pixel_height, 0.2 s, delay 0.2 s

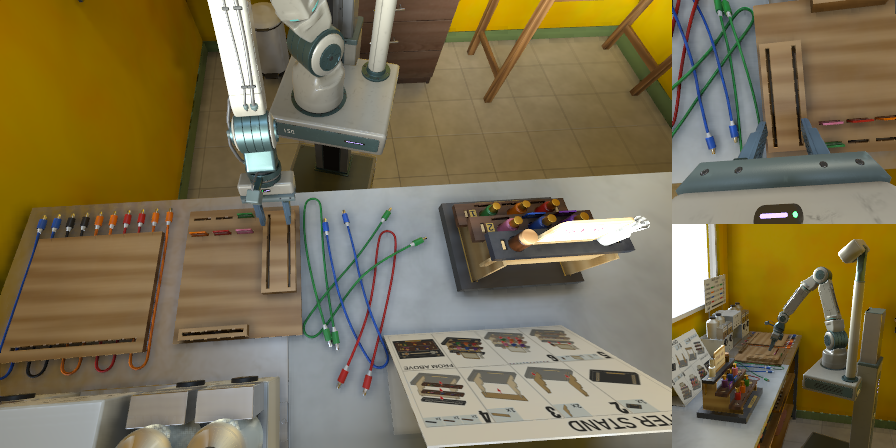R -136 637 287, 2 94 -34, -100 0 -7, 48. Base. Camera 740, 1 92 40, 100 -1 0

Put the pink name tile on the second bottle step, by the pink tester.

R240217084500500500500 B500500500
